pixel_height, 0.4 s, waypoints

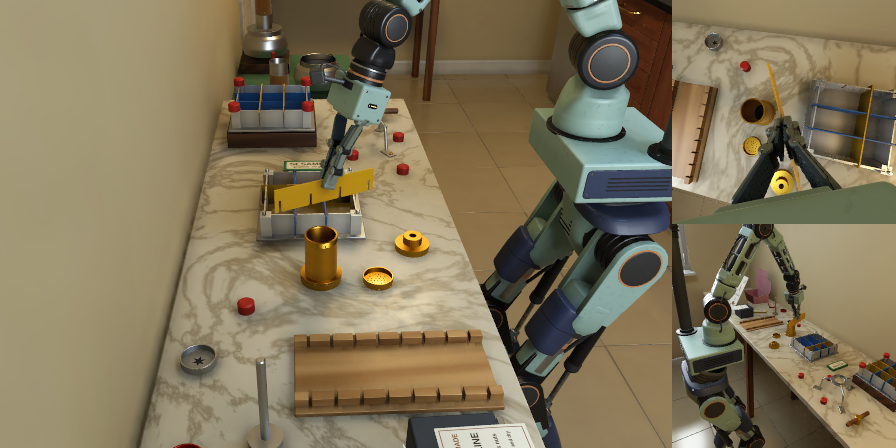R -5 540 1027, -32 93 -17, -48 0 88, 2. Base. Camera 704, 1 53 85, 100 -1 0

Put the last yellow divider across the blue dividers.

R317158159500536500498 B501501500
